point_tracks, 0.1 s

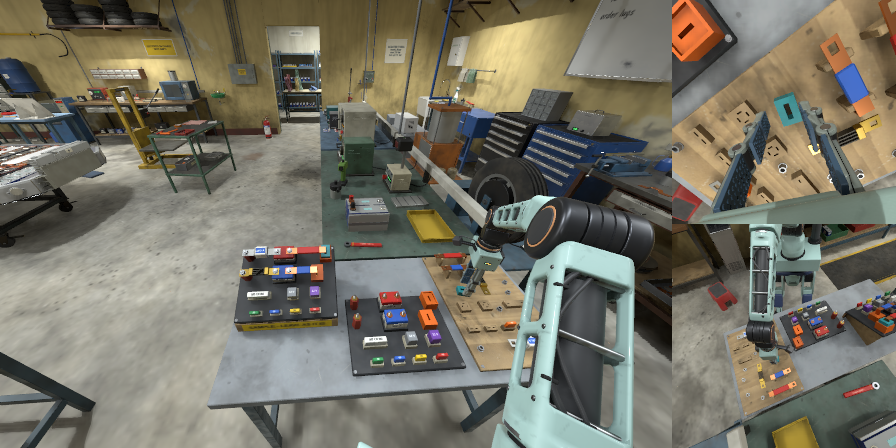R 461 213 788, 0 81 59, 28 -57 77, 44. Base. Camera 691, 0 -81 -59
0: (479.2, 259.3, 0.717)
1: (467.7, 290.9, 0.763)
2: (464.6, 276.8, 0.812)
base: (0.000, 0.000, 0.000)

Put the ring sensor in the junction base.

0: (479.2, 259.3, 0.716)
1: (467.7, 290.8, 0.763)
2: (464.6, 276.7, 0.812)
